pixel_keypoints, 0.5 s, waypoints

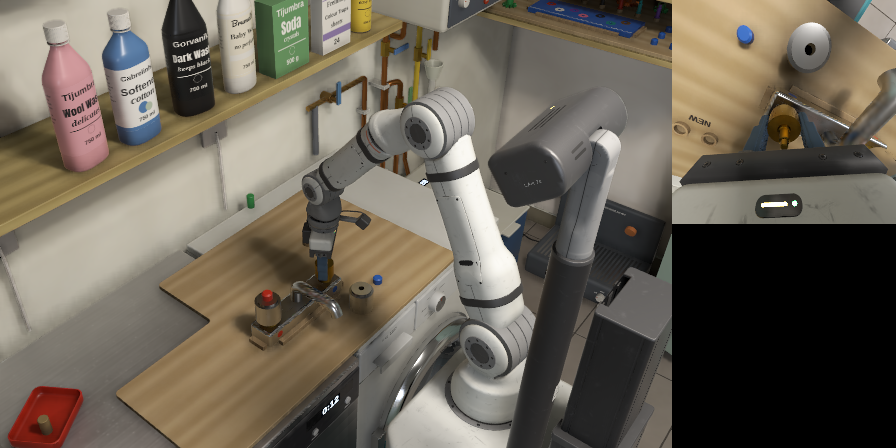R -26 97 1629, 0 79 61, -13 60 -79, 41. Base. Camera 1147, 0 -80 -61

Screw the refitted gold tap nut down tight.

R487499501492548503484579497 B500500500
